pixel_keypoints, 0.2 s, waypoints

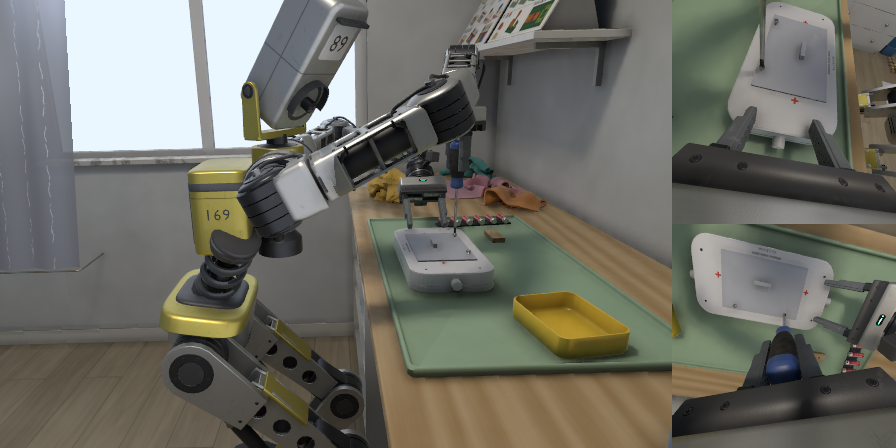R 257 -126 1066, 2 96 27, -42 -24 88, 29. L 215 -5 1188, 3 84 -55, -100 3 -1, 70. Base. Camera 383, -2 -96 -27

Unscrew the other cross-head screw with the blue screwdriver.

R622321501620408512620406489 L583440501569501503607500502 B500500500
